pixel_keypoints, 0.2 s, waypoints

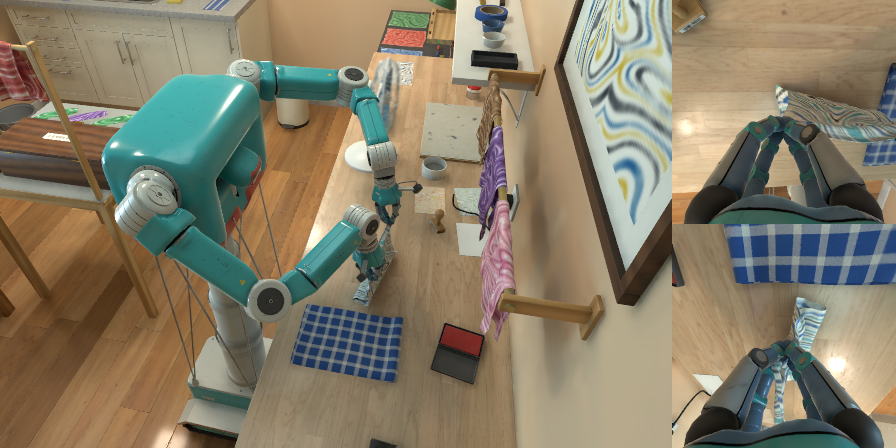R 101 137 1290, 19 67 71, -53 -54 65, 3, tips 0 -5 126, 6 0 127, 0 11 123, -9 0 124. L 158 -13 1400, 17 79 60, 54 43 -72, 0, tips 0 5 125, 6 0 124, 0 -8 125, -5 0 122. Base. Camera 2011, -1 -73 -69

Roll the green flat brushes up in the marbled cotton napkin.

R530531498538576501535572497t500518489i476500485m500482489r520500487 L548439498t500483490i480500486m500521486r516500489 B500500500
